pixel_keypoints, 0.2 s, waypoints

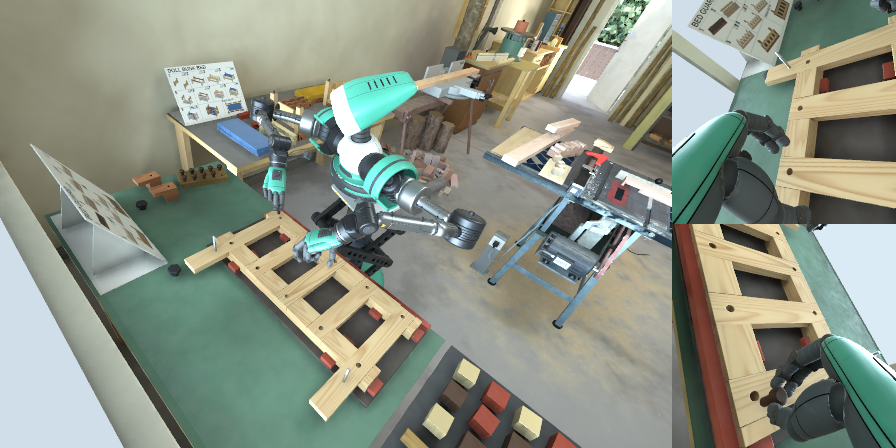R -208 -69 1176, -17 75 65, 5 66 -75, 13, tips 15 33 124, 24 61 126, 6 60 125, -10 43 56, -22 42 51. L -59 100 918, -17 75 63, 98 22 0, 67, tips 15 -6 124, 24 -88 125, 6 -88 125, -10 -40 66, -22 -39 60. Base. Camera 849, 16 -74 -65

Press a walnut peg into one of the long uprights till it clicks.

R446433502445471498444477507t502513496i499493498m500494497r500500500l501499501 L484504500494557500463546500t500500500i500500500m500500500l500500500 B500500500
